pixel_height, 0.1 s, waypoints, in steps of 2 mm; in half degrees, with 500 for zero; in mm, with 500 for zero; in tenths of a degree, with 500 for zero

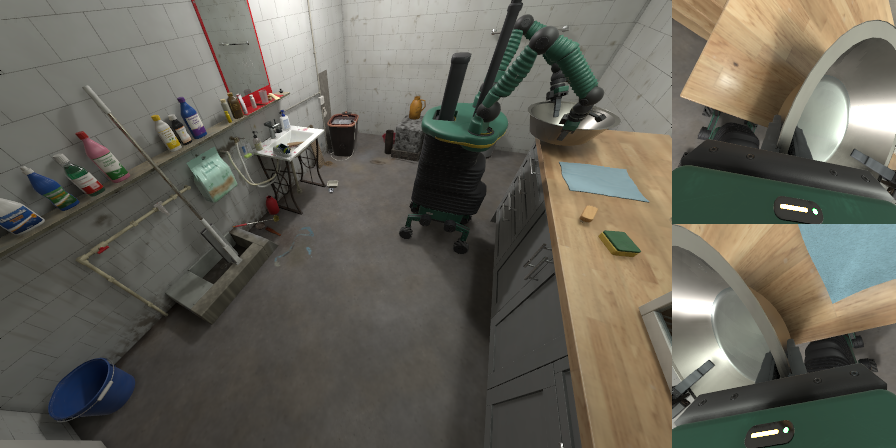R 1129 631 1151, 31 87 38, -54 50 -68, 13. L 1260 631 1408, 6 86 -51, -18 -50 -85, 13. Base. Camera 1648, -7 71 70, 100 9 0

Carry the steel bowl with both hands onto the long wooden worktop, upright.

R561135510501498500487 L554114509499500499487 B521511482
